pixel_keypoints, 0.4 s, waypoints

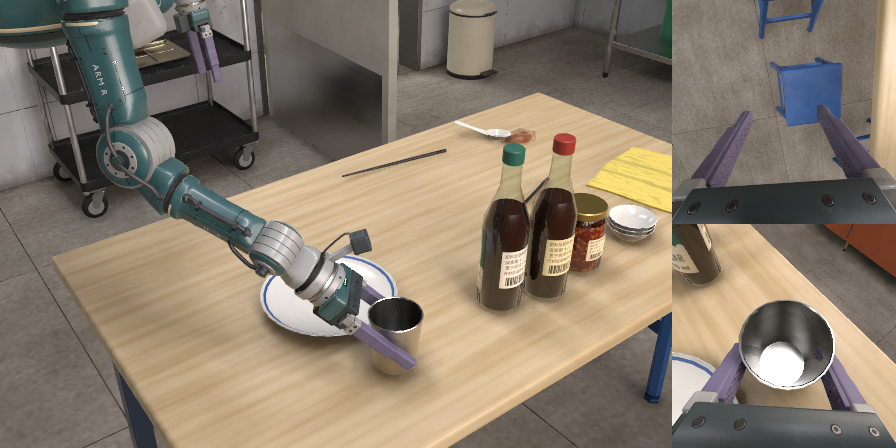R 98 163 1034, 77 58 27, -10 53 -84, 66. L -276 -331 1621, 16 85 49, 51 36 -79, 80. Camera 729, -3 -85 -53

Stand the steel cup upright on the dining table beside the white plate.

R503610502570654499568708507 L359191500
